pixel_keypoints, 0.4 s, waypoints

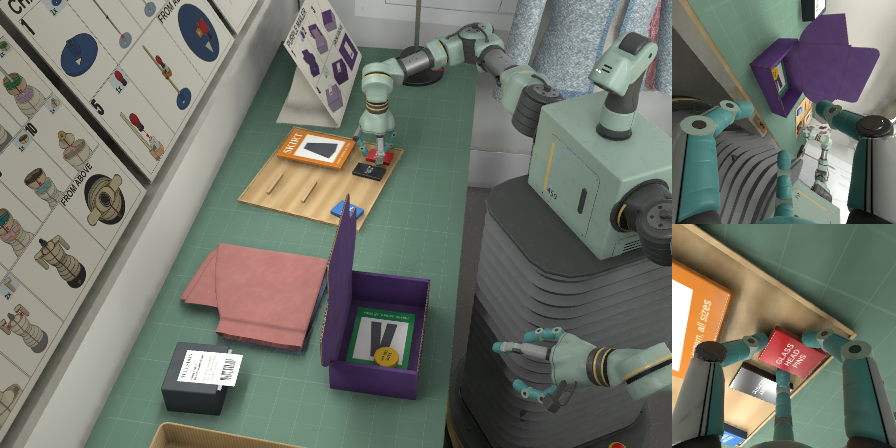R 112 -193 2115, 2 75 66, 94 22 -27, 47, tips 0 -29 146, 29 15 146, -29 15 146. L 311 227 1304, -63 4 77, -72 -41 -57, 80, tips 0 48 147, 41 -24 147, -41 -24 147. Base. Camera 1286, -2 -75 -67

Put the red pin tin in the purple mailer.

R541335472531387472548393474t500505498i488496497m512497497 L741707499662682499697710501t500500500i500500500m500500500 B500500500
